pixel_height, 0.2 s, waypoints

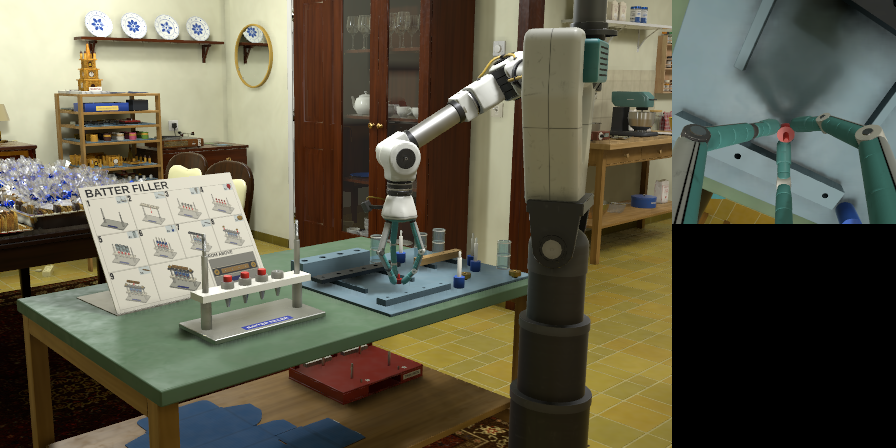R 148 469 1744, 0 100 0, 78 0 63, 14, tips 0 -11 199, 12 7 199, -13 7 199. Base. Camera 507, 0 19 98, 100 0 0

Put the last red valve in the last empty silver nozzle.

R397271055490498510486t500503499i494497498m507496498 B500500500
